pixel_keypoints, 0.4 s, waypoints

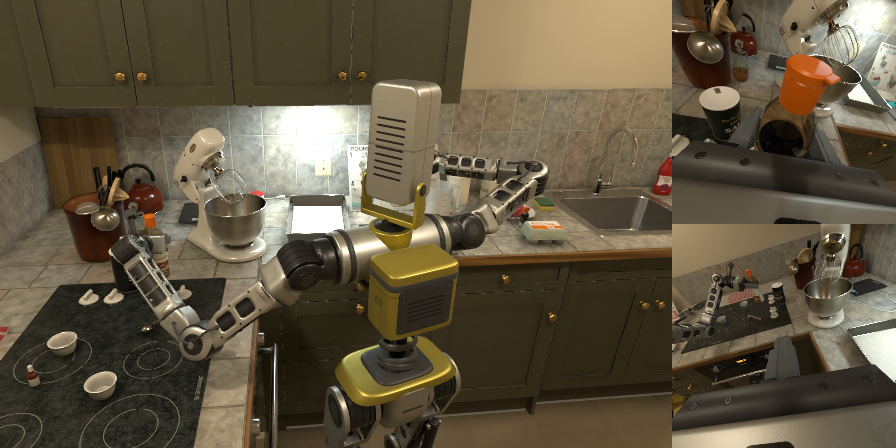R 90 -124 1467, -94 31 11, -3 -42 91, 0. L -518 45 1366, -6 -9 99, 100 -2 6, 59. Base. Camera 842, 1 -91 -42

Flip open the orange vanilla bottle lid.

R565420499528440500528437500 L357497535386494526364491536 B500500500
